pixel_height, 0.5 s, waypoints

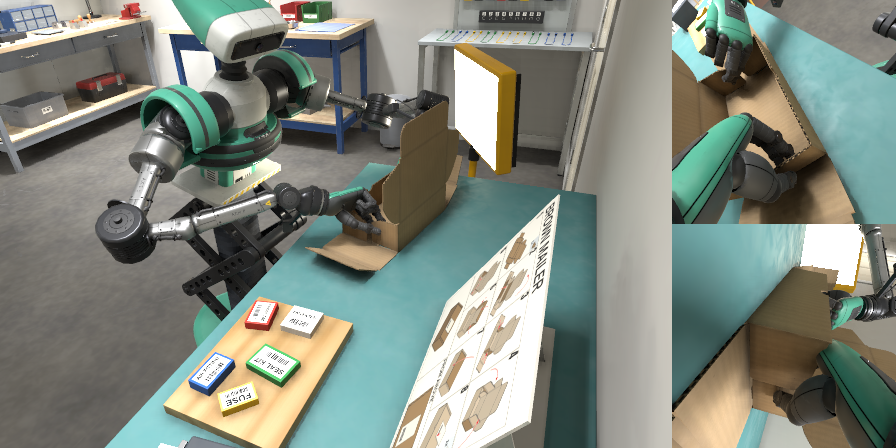R 66 574 899, 76 50 -40, 50 -7 86, 0, tips 14 40 123, 24 51 126, 6 51 124, -10 43 56, -22 41 51. L 164 578 1105, 8 98 19, 56 -20 80, 4, tips 14 -35 124, 25 -53 125, 6 -55 124, -10 -43 56, -22 -42 51. Base. Camera 616, -3 53 85, 100 5 0

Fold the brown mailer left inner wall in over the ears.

R379236025499501501501t508538477i493476488m498482489r500500500l501499501 L420145146472502514530t501513500i499482500m500484501r500504509l500502506 B500500500
